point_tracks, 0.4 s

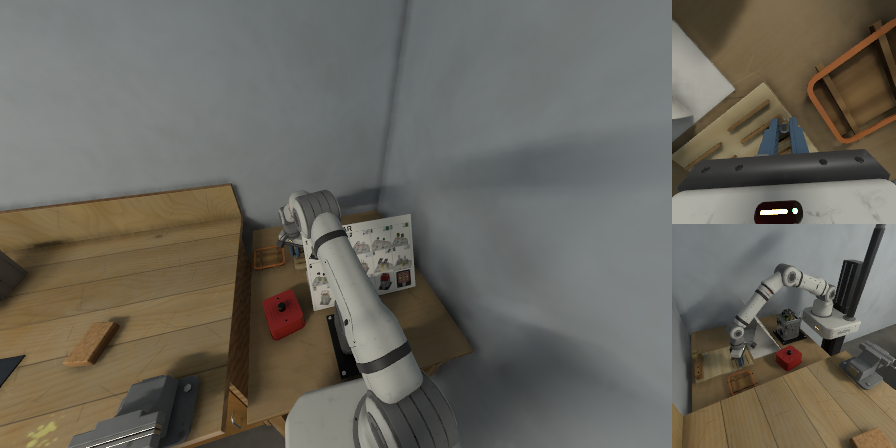R -181 136 1007, -1 77 64, -96 -19 21, 14. Base. Camera 785, 0 -77 -64
0: (291.7, 233.5, 0.930)
1: (298.3, 254.1, 1.003)
2: (291.3, 252.4, 1.010)
base: (0.000, 0.000, 0.000)

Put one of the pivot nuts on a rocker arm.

0: (290.9, 224.3, 0.897)
1: (296.1, 245.8, 0.972)
2: (291.9, 244.8, 0.976)
